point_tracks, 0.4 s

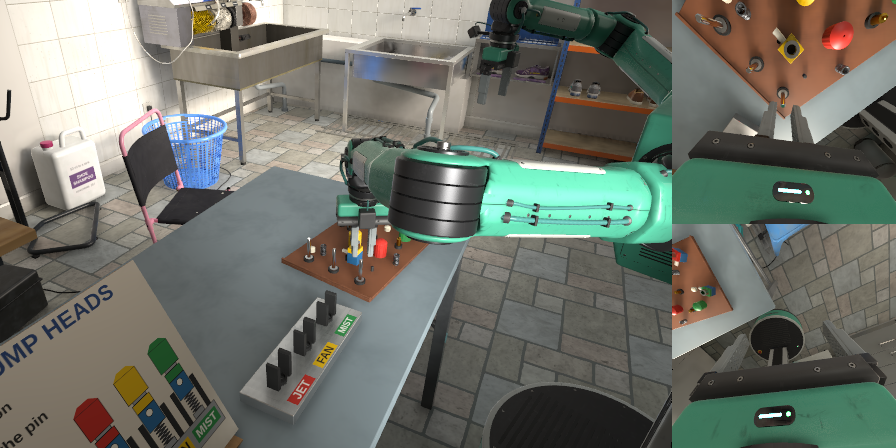R 409 -337 1254, -3 86 50, 66 -36 66, 110. L 55 54 1009, -2 86 50, 100 -2 8, 22. Camera 642, 3 -86 -50
0: (501.0, 45.6, 1.194)
1: (480.0, 98.6, 1.212)
2: (502.5, 89.5, 1.297)
10: (364.2, 198.0, 0.949)
11: (371.1, 248.6, 1.011)
12: (351.5, 249.2, 1.008)

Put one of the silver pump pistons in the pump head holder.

10: (363.2, 211.9, 0.962)
11: (370.1, 261.0, 1.024)
12: (350.7, 261.5, 1.021)
